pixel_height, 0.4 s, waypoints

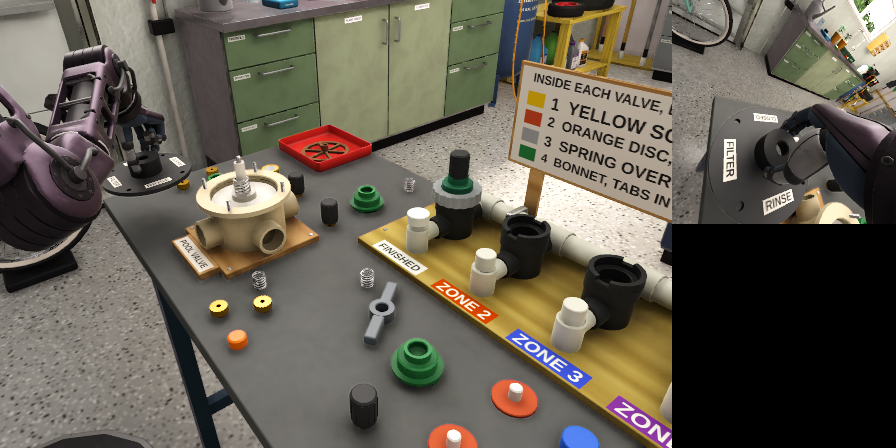R -349 351 795, 0 100 0, 5 0 100, 47, tips 12 10 104, 20 69 105, 5 69 105, -8 34 50, -18 33 45. Base. Camera 471, -2 53 85, 100 5 0

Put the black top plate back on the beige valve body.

R171129182500501500485t501519497i499490499m500491498r500501497l500501498 B500500500
